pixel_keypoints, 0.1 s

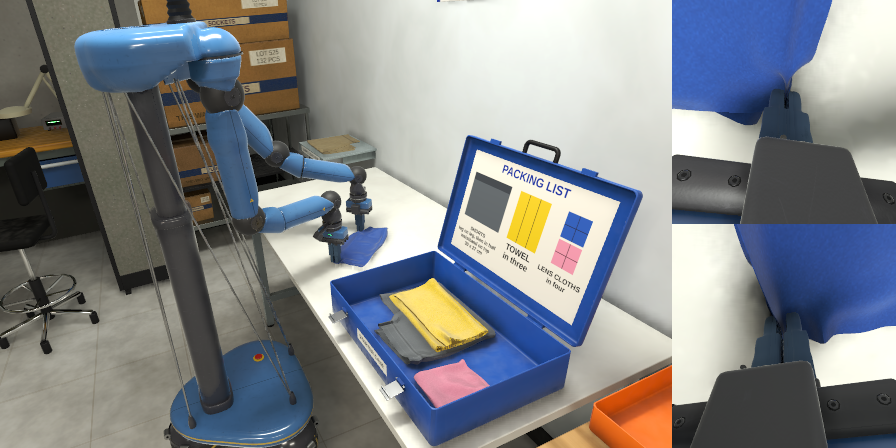R -1 123 1678, 8 89 44, 91 11 -39, 6. L 100 14 1892, 8 90 43, -91 -11 40, 2. Base. Camera 850, -7 -90 -43

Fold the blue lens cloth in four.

R497505500494548500504551498 L522462499520502500527503498 B500500500
